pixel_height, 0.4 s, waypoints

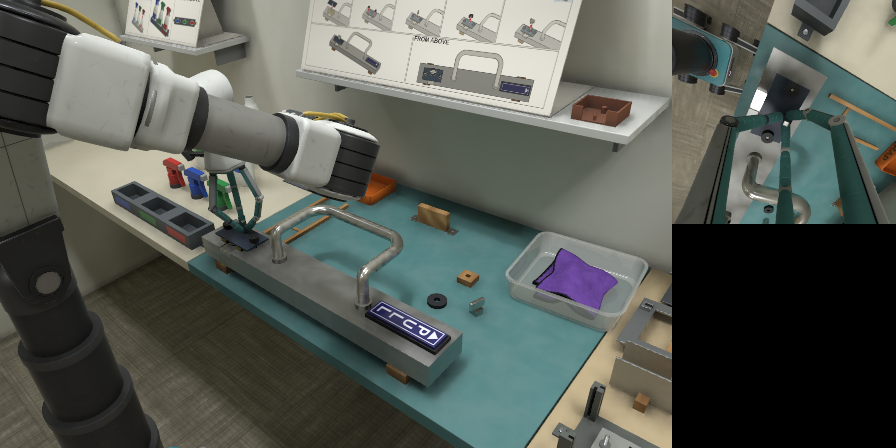R -241 576 959, 6 100 4, 73 -7 68, 6, tips 0 -8 200, 10 4 199, -6 7 199. Base. Camera 672, -4 52 85, 100 8 0

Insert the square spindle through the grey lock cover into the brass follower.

R243226094501502500494t500499500i489499497m510498496 B500500500
